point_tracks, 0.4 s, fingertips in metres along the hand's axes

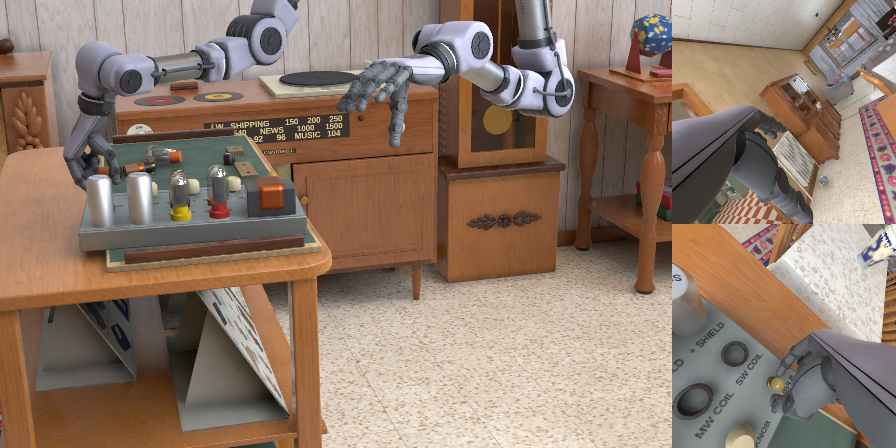R -429 -75 1866, 41 80 44, -89 45 1, 13, tips 15 27 124, 22 66 125, 5 44 74, -11 40 66, -27 37 60. L 54 -153 1517, -39 91 -16, 64 39 67, 96, tips 15 12 123, 26 -105 124, 5 -106 125, -16 -106 122, -40 -102 103. Base. Camera 573, -2 -95 -31
0: (69.7, 128.3, 1.813)
1: (111.6, 178.6, 1.866)
2: (95.6, 186.7, 1.866)
3 thumb: (0.015, 0.027, 0.124)
4 index: (0.022, 0.066, 0.125)
5 middle: (0.005, 0.044, 0.074)
6 ring: (-0.011, 0.040, 0.066)
7 little: (-0.027, 0.037, 0.060)
10: (400.8, 51.8, 1.537)
11: (393.6, 138.9, 1.556)
12: (346.5, 103.7, 1.479)
13 thumb: (0.015, 0.012, 0.123)
14 index: (0.026, -0.105, 0.124)
15 middle: (0.005, -0.106, 0.125)
16 ring: (-0.016, -0.106, 0.122)
17 little: (-0.040, -0.102, 0.103)
base: (0.000, 0.000, 0.000)

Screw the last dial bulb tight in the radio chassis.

0: (83.3, 131.8, 1.783)
1: (108.1, 177.6, 1.873)
2: (97.2, 188.7, 1.853)
10: (400.7, 51.7, 1.537)
11: (393.5, 138.9, 1.556)
12: (346.5, 103.6, 1.479)
